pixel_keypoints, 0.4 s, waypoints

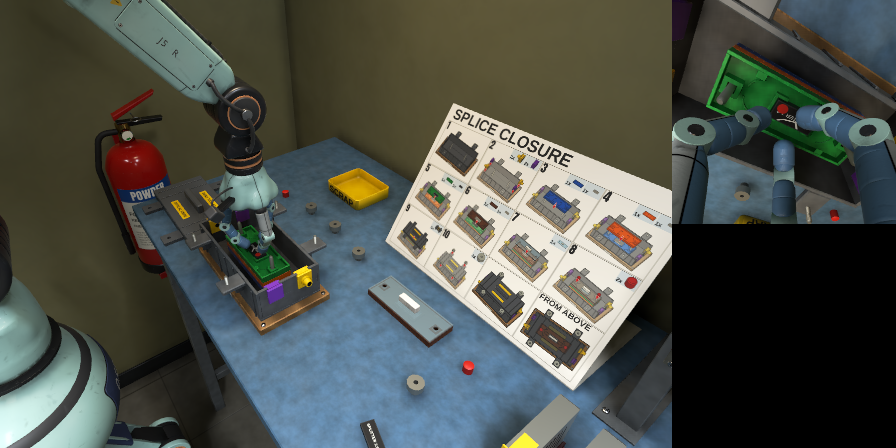R -142 29 784, 2 80 60, -58 -48 66, 24, tips 0 -20 147, 17 9 147, -17 10 147. Base. Camera 581, -2 -80 -60

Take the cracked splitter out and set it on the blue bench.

R413451516427543517417526512t500500500i500500500m500500500 B500500500
